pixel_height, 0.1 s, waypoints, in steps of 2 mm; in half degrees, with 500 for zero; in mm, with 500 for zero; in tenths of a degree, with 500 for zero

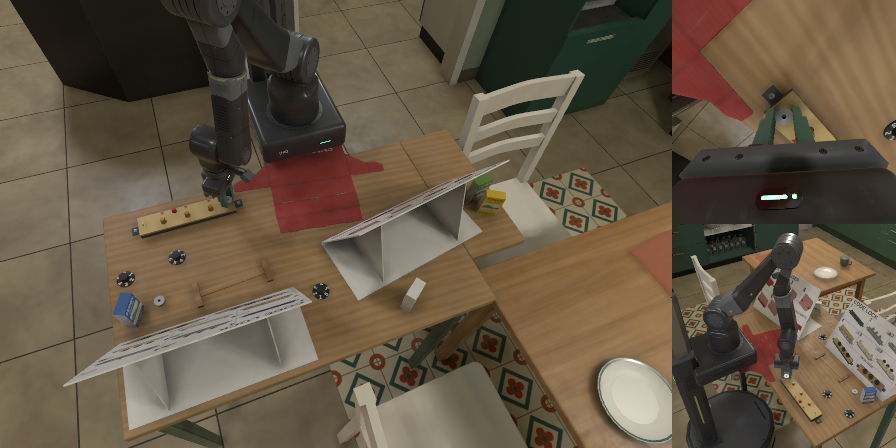R -264 935 670, 0 100 0, -28 0 -96, 24. Base. Camera 1770, 4 84 54, 100 -4 0

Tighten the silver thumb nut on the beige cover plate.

R226198418500521501495 B500500499
